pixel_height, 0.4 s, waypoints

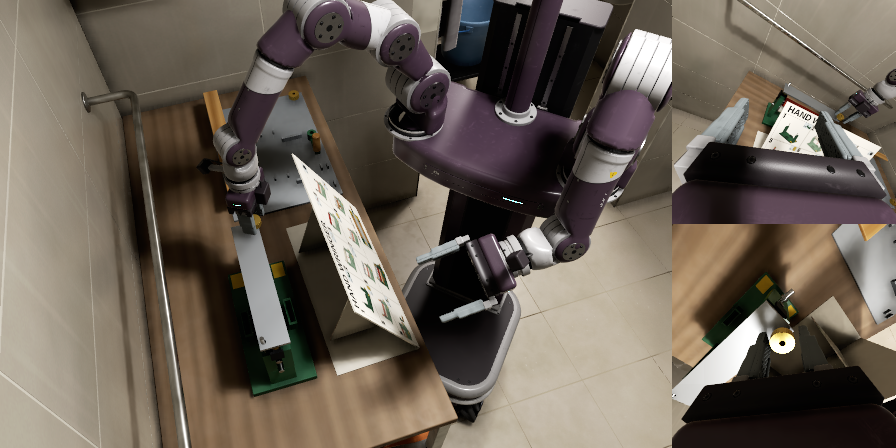R -205 947 731, 0 100 0, 23 0 97, 41. L 142 826 485, -92 32 -22, -32 -34 88, 94. Base. Camera 1170, -2 80 60, 100 3 0

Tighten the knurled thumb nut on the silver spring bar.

R252218222499479500500 L434287344500500500500 B500500500
